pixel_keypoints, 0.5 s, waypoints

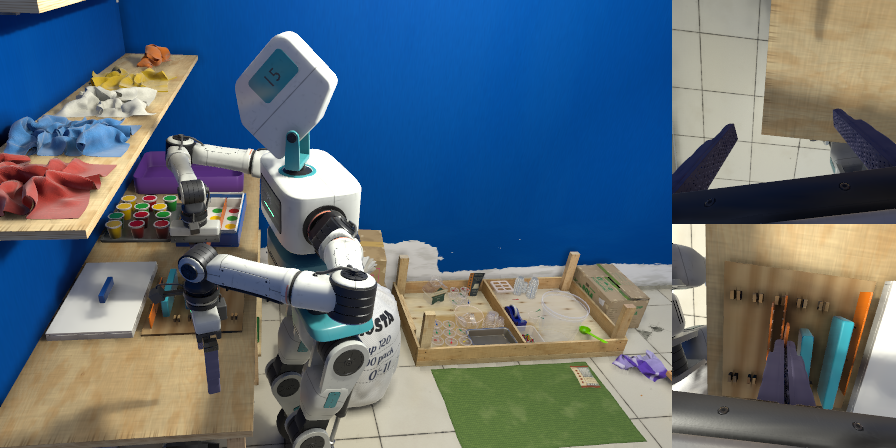R -389 144 1452, -5 89 46, -99 1 -11, 2. L -275 302 1094, -5 88 47, -37 -45 81, 128. Base. Camera 956, 5 -88 -47

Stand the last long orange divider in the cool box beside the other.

R344477598350528595345528595 L368642500 B500500500
